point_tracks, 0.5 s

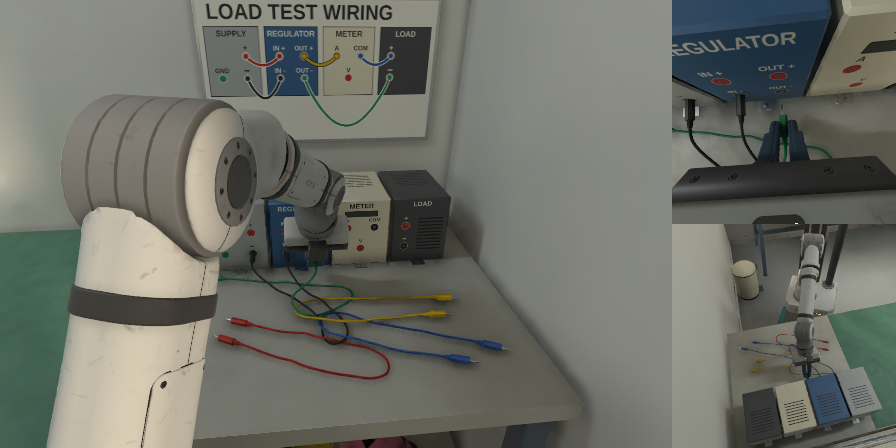R -41 70 821, -6 55 83, 99 -4 10, 10. Base. Camera 480, 1 -89 -45
0: (315.4, 225.2, 0.721)
1: (306.7, 259.0, 0.819)
2: (322.0, 258.2, 0.822)
base: (0.000, 0.000, 0.000)

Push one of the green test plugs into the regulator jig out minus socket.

0: (315.4, 220.5, 0.740)
1: (309.3, 254.1, 0.838)
2: (319.4, 253.6, 0.840)
